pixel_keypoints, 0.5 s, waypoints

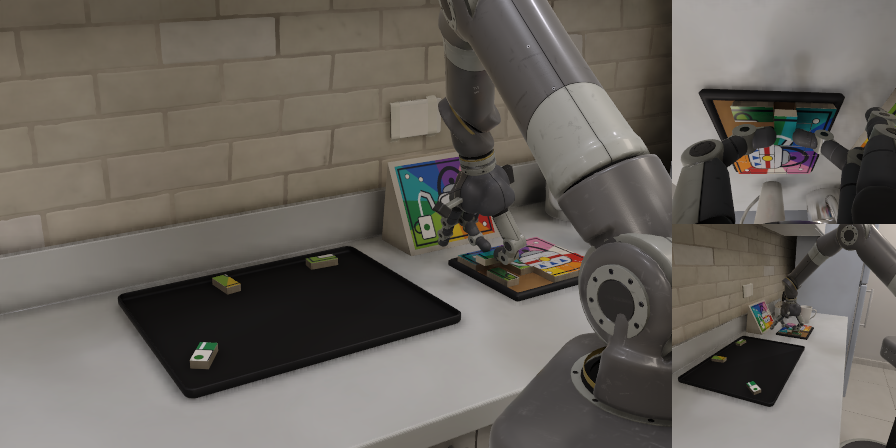R 283 54 1416, 23 85 47, -49 -31 82, 19, tips 0 -22 158, 30 110 168, 0 21 160, -30 110 168. Base. Camera 562, -1 -94 -33

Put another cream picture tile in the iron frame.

R645466503660556507651548498t500502499i500500500m500497499r500500500 B500500500
